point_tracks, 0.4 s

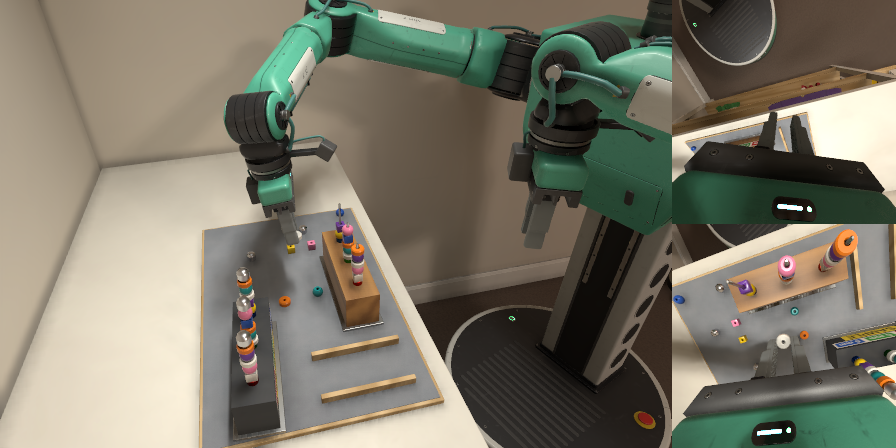R -75 14 778, 19 80 57, 11 56 -82, 20. L 248 10 579, 2 82 57, -22 56 -80, 20. Camera 587, -3 -82 -57
0: (271.7, 170.1, 0.710)
1: (290.1, 224.7, 0.794)
2: (290.9, 238.4, 0.761)
10: (556.4, 143.4, 0.510)
11: (533.8, 240.3, 0.563)
12: (529.9, 221.8, 0.595)

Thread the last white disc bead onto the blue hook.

0: (309.5, 123.3, 0.712)
1: (324.7, 183.1, 0.796)
2: (326.7, 193.5, 0.767)
10: (556.3, 143.1, 0.510)
11: (533.8, 240.0, 0.563)
12: (529.9, 221.6, 0.595)
